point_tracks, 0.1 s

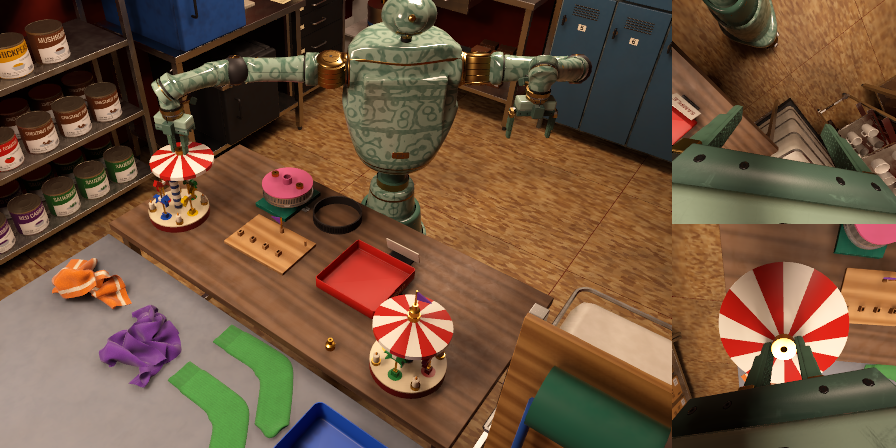R -489 -235 1917, 0 76 65, 94 22 -25, 31. L 588 -277 1875, 0 76 65, 100 -1 2, 110. Base. Camera 1352, 1 -76 -65
0: (172.0, 114.5, 1.839)
1: (171.7, 146.4, 1.924)
2: (185.9, 149.4, 1.911)
10: (535.5, 97.5, 1.797)
11: (548.0, 132.3, 1.876)
12: (505.9, 132.7, 1.874)
base: (0.000, 0.000, 0.000)

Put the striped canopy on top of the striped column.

0: (163.4, 112.5, 1.846)
1: (167.4, 145.3, 1.927)
2: (173.0, 146.5, 1.922)
10: (535.6, 97.6, 1.797)
11: (548.1, 132.3, 1.877)
12: (506.0, 132.7, 1.874)
